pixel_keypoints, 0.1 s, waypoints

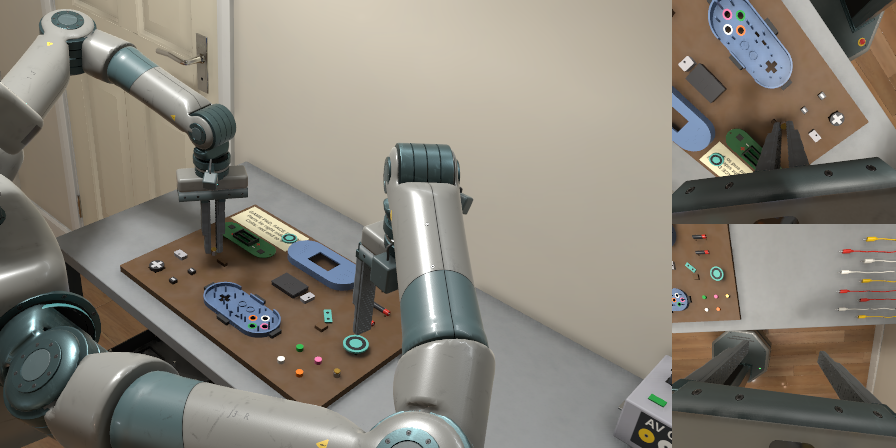R 76 165 992, -7 84 54, 58 47 -66, 128. L -243 42 1547, -7 84 54, -97 8 -24, 11. Base. Camera 945, 6 -84 -54

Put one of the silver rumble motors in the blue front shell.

R569580500523644500597746500 L392482460388565460399560463 B501501500
